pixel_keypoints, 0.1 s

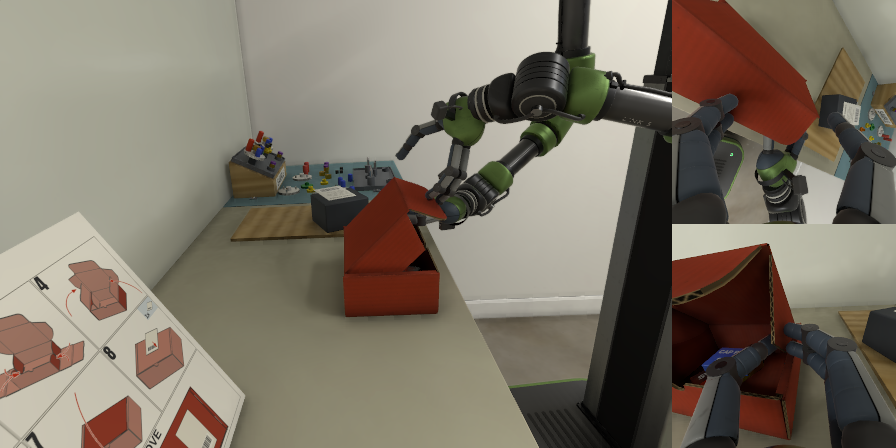R 123 -18 875, -98 12 -16, -19 -33 92, 4, tips 0 -12 144, 12 8 146, -12 9 145. L 152 -94 764, -54 70 47, -40 -70 59, 103, tips 0 59 146, 12 -58 147, -12 -65 146. Base. Camera 399, -6 -93 -35

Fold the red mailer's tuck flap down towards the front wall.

R627472502578486495571478509t500494501i500509500m500507501 L626338497565388499602454495t500501500i500499500m500499499 B500500500
